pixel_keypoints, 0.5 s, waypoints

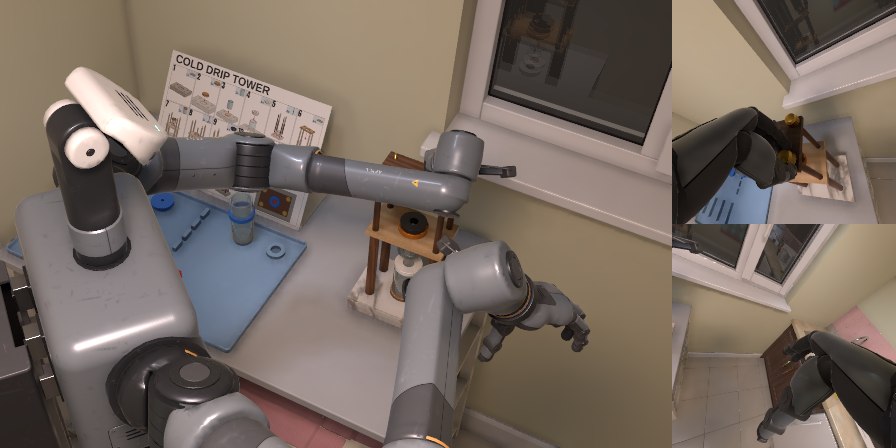R 253 154 1219, -3 69 72, 92 -27 30, 96, tips 17 -13 122, 29 106 123, 6 107 125, -18 107 121. L 199 -50 1656, -3 69 72, 6 72 -69, 20, tips 17 -29 124, 25 -66 124, 6 -65 125, -13 -40 66. Base. Camera 2315, 3 -69 -72

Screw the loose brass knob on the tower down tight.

R704583500 L616382501606462505609451497t501486496i500505499m500506498r500500497 B500500500
